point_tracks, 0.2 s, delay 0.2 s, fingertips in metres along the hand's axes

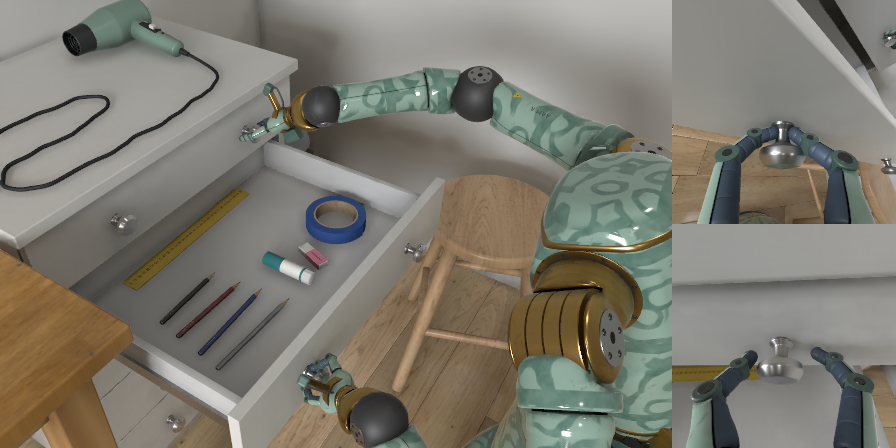R -151 -169 1129, -75 14 65, 49 -55 68, 42, tips 0 -26 96, 0 26 97. L -35 207 863, -49 -11 86, 46 -88 14, 6, tips 0 9 94, 0 -8 94. Camera 1263, 2 -77 -64
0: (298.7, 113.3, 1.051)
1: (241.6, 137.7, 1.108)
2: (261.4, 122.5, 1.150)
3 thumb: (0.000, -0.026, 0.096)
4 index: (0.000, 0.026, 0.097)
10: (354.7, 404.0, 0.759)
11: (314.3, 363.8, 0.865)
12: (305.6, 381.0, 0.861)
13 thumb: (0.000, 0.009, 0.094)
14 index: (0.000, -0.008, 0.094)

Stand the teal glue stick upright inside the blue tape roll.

0: (297.7, 113.4, 1.051)
1: (243.4, 135.8, 1.113)
2: (258.0, 124.6, 1.144)
3 thumb: (0.000, -0.018, 0.096)
4 index: (0.000, 0.018, 0.097)
10: (355.0, 404.6, 0.759)
11: (313.8, 365.8, 0.865)
12: (307.0, 378.9, 0.862)
13 thumb: (0.000, -0.004, 0.087)
14 index: (0.000, 0.009, 0.086)
